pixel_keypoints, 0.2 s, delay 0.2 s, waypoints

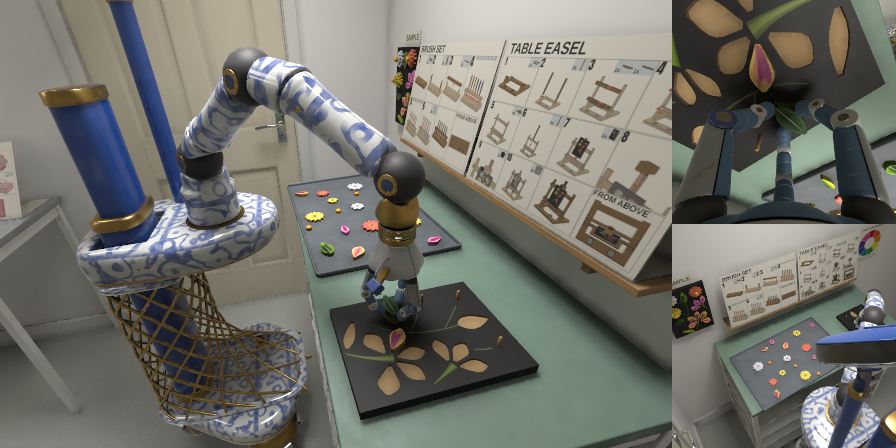R 107 152 585, 6 87 48, -51 -39 76, 28, tips 0 -20 146, 20 12 147, -20 11 146. Base. Camera 470, -6 -87 -49

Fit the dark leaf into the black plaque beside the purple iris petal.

R559547507562634517550618497t500501499i496498499m503500499 B500500499
